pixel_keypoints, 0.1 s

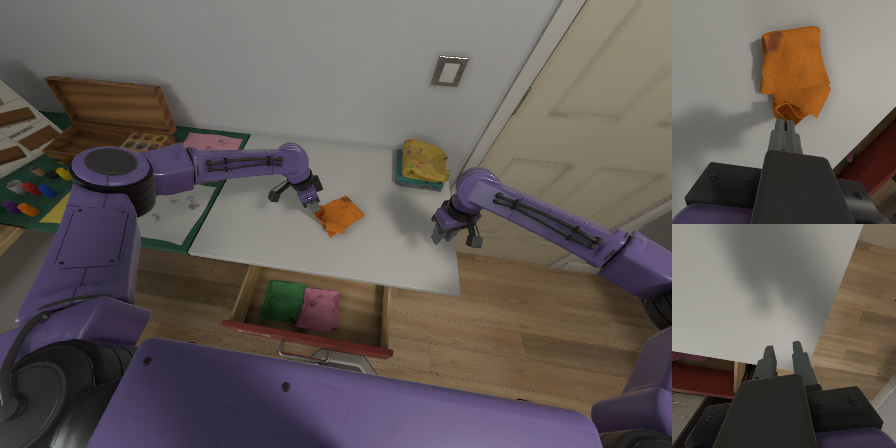R 296 37 699, 0 54 84, 97 -19 13, 25. L -67 -54 788, 21 50 84, 33 78 -54, 2. Base. Head 9 57. Camera 1519, 0 -54 -84

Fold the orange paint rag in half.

R622481500 L462435510477477503476465510 B500500500
